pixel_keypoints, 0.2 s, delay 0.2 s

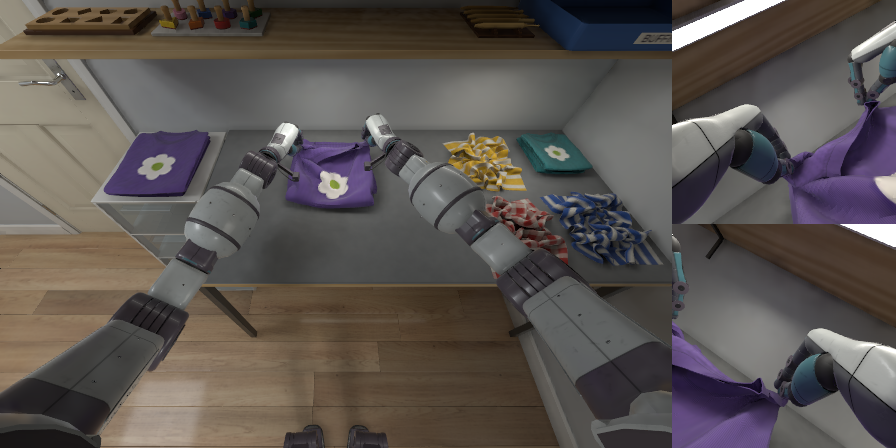R 112 -314 953, -18 -10 98, -18 -97 -13, 0, tips 19 54 153, 31 61 154, 6 63 155. L -133 -277 928, 18 -9 98, -18 97 13, 0, tips 25 -49 154, 27 -70 154, 10 -64 156. Base. Head 0 54. Camera 1487, 0 -58 -81

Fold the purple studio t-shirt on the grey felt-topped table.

R540357514530373512530364512t507536481i497475487m501487493 L450370512461385510462377510t501461480i502524489m497515491 B500500500 E500500
